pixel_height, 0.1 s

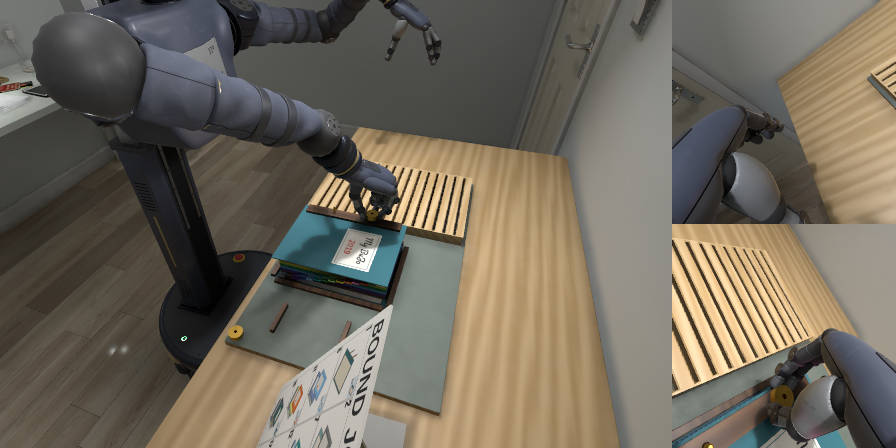R 62 480 591, 0 100 0, 97 0 26, 15, tips 14 31 124, 24 58 125, 6 62 125, -10 43 56, -22 42 51. L 190 329 1038, 0 100 0, -96 0 29, 96, tips 15 12 123, 21 -106 124, 4 -106 125, -12 -107 122, -28 -104 102. Base. Camera 578, -1 65 76, 100 2 0

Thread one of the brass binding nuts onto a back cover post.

R371210099500521500485t503519494i499496499m499488495r500500500l500500500 L410058249 B500500500
